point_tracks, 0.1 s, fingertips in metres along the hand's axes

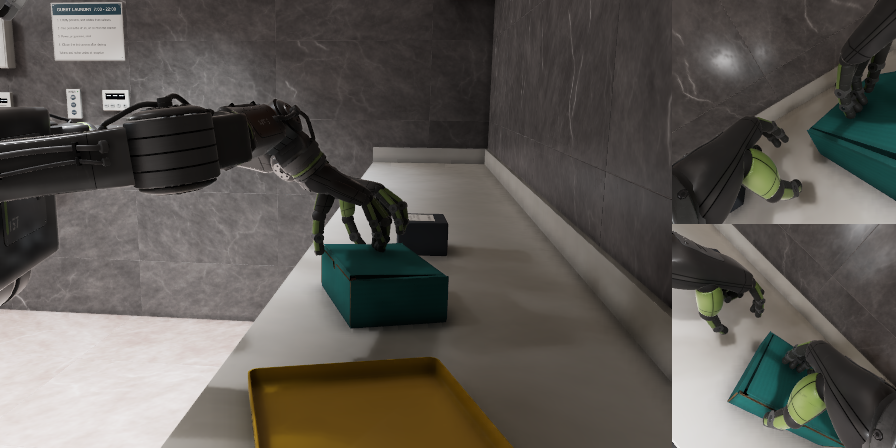R 20 32 1067, 5 97 25, 98 -9 15, 78, tips 15 0 124, 21 93 125, 4 93 124, -12 93 122, -28 92 108. L 79 21 1203, 37 93 -8, -89 38 25, 60, tips 15 -11 124, 24 -85 126, 6 -85 125, -10 -40 65, -21 -39 58. Base. Camera 319, 1 -98 -19
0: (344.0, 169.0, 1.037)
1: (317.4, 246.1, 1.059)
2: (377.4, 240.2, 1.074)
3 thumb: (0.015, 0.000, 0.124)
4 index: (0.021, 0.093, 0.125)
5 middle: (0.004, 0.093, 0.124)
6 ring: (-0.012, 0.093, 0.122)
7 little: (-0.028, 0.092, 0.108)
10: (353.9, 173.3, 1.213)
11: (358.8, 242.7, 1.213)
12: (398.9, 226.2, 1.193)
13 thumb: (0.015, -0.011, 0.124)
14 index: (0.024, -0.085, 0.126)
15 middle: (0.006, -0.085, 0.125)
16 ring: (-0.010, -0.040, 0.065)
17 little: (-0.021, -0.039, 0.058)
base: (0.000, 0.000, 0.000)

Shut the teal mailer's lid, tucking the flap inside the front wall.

0: (343.8, 175.3, 1.039)
1: (315.5, 251.9, 1.061)
2: (376.9, 246.5, 1.077)
4 index: (0.021, 0.094, 0.125)
5 middle: (0.004, 0.096, 0.125)
6 ring: (-0.012, 0.094, 0.122)
7 little: (-0.028, 0.096, 0.106)
10: (341.0, 173.2, 1.256)
11: (358.6, 237.1, 1.253)
12: (388.1, 219.2, 1.236)
13 thumb: (0.015, -0.020, 0.124)
14 index: (0.024, -0.075, 0.126)
15 middle: (0.006, -0.073, 0.126)
16 ring: (-0.010, -0.040, 0.066)
17 little: (-0.021, -0.039, 0.059)
